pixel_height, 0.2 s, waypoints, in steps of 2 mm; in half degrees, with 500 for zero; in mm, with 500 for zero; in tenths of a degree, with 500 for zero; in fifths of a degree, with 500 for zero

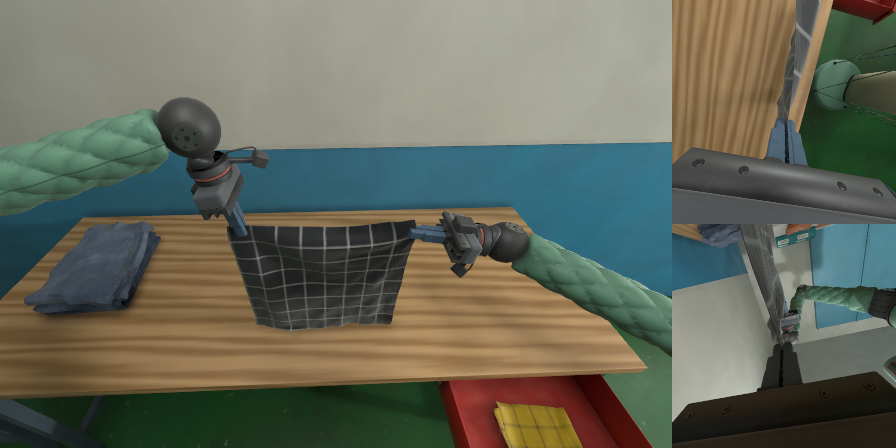R 161 395 436, -98 -17 -3, 3 0 -100, 2. L -190 377 426, 16 99 0, 2 0 -100, 2. Base. Head 0 40. Camera 1604, 0 65 76, 100 0 0

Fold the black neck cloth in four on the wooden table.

R413231604500500500498 L240228614500499499498 B500500500 E500502
